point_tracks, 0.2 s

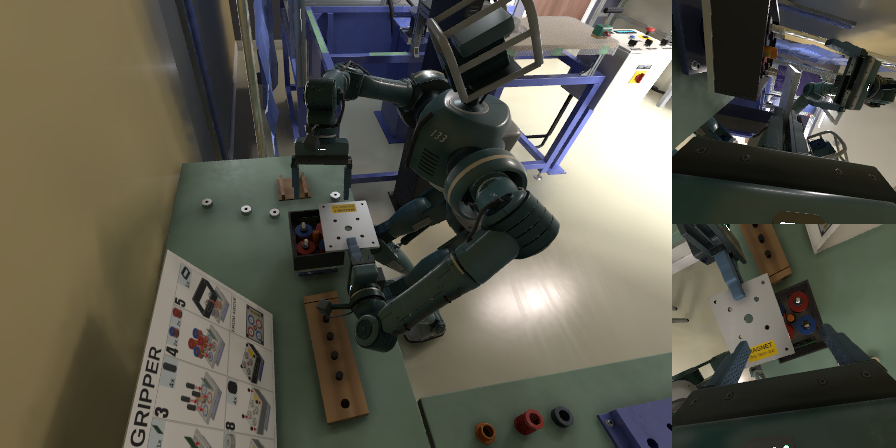R -33 -69 775, -2 89 45, -100 -1 -4, 100. L 35 47 762, -18 -72 67, 4 -69 -73, 6. Base. Camera 728, 4 -68 -73
0: (320.8, 139.1, 0.721)
1: (347.0, 192.7, 0.777)
2: (293.9, 192.2, 0.772)
10: (363.5, 290.3, 0.681)
11: (351.1, 240.4, 0.752)
12: (350.2, 247.9, 0.771)
base: (0.000, 0.000, 0.000)

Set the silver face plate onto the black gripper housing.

0: (320.6, 139.1, 0.721)
1: (346.8, 192.7, 0.777)
2: (293.7, 192.2, 0.773)
10: (342.2, 289.8, 0.688)
11: (331.8, 241.0, 0.760)
12: (331.6, 246.7, 0.775)
